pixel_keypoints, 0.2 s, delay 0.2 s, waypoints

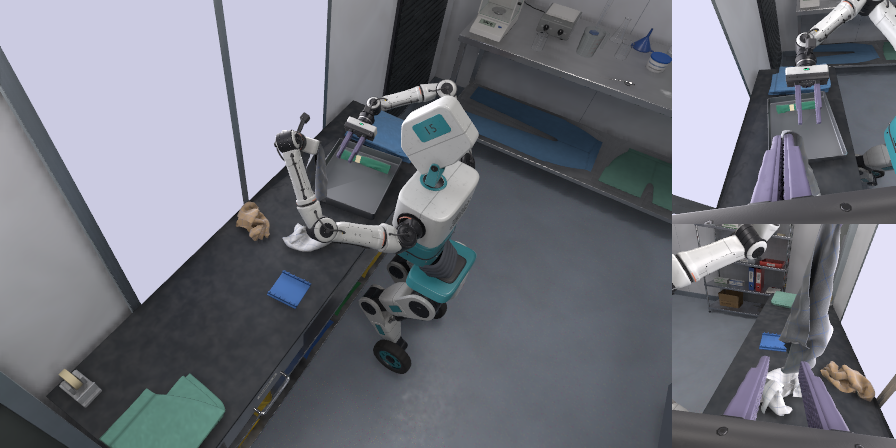R 36 -273 1917, -47 86 -21, -87 -41 28, 41. L -83 -290 1694, 26 -14 96, 92 33 -20, 3. Base. Camera 1639, 6 -62 -78

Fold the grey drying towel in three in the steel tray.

R518358501514399500500393498 L467370509485376505477371508 B500500500
